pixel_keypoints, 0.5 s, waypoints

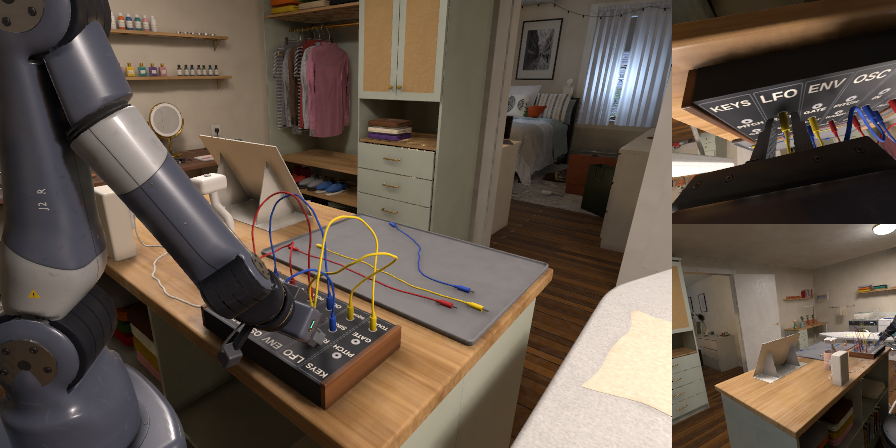R -43 182 679, 36 50 79, -84 -19 50, 23. Base. Camera 470, -1 -94 -34

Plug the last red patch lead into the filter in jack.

R401599291460655319436641325 B500500500
